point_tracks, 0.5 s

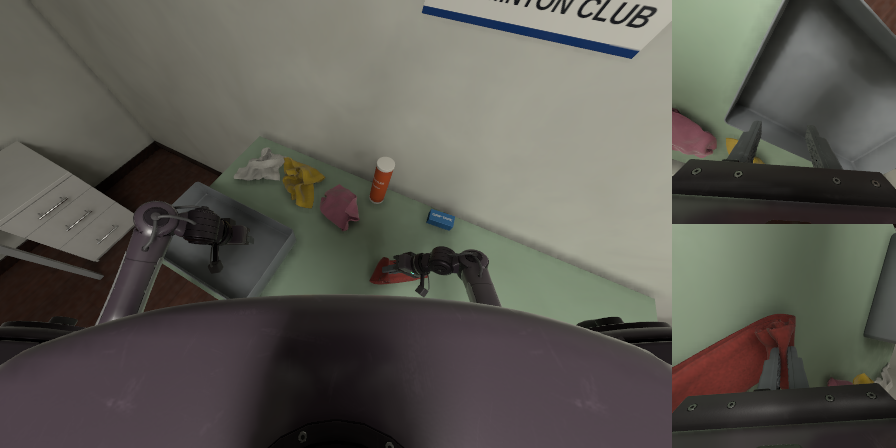R 185 167 809, -60 29 75, -79 -38 -48, 8. L -297 53 699, 0 22 97, -100 0 0, 55. Base. Head 0 62. Camera 853, 0 -47 -88
0: (415.0, 264.3, 0.720)
1: (388.9, 270.5, 0.816)
2: (383.6, 268.2, 0.802)
10: (220.4, 232.9, 0.582)
11: (227.7, 239.9, 0.699)
12: (251.7, 239.8, 0.698)
base: (0.000, 0.000, 0.000)
head: (0.001, 1.082)

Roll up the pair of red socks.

0: (424.6, 260.6, 0.760)
1: (394.2, 269.9, 0.833)
2: (391.1, 268.8, 0.816)
10: (220.6, 232.8, 0.582)
11: (227.8, 239.8, 0.699)
12: (251.8, 239.7, 0.699)
